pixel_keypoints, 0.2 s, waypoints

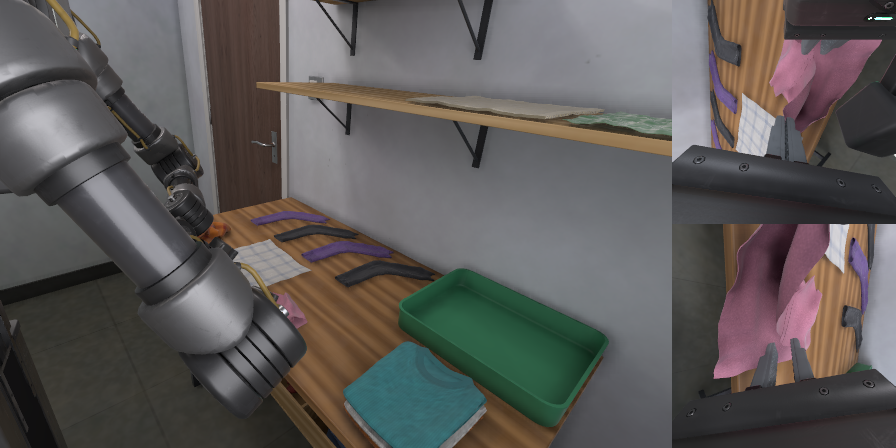R -142 231 834, 31 39 87, 37 -89 27, 20. L -232 138 858, 46 51 72, -58 79 -18, 2. Base. Camera 585, 5 -91 -41

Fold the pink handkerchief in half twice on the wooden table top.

R412630495434659494442631497 L368552500402587501406580499 B500500500
